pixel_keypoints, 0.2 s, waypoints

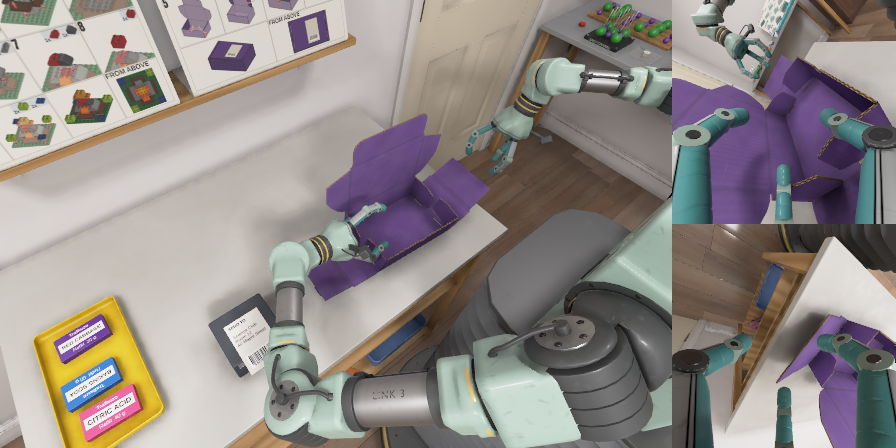R 405 -175 1024, -34 67 66, -77 21 -61, 81, tips 0 -48 147, 42 24 146, -42 24 147. L 89 2 895, 76 -32 57, 42 90 -5, 87, tips 0 52 147, 45 -25 147, -44 -26 147. Base. Camera 1624, 2 -59 -80

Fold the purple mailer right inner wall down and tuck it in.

R670364546651416538633420536t500500500i500500500m500500500 L498531509547537508527472508t500505500i500500500m492503500 B500500500
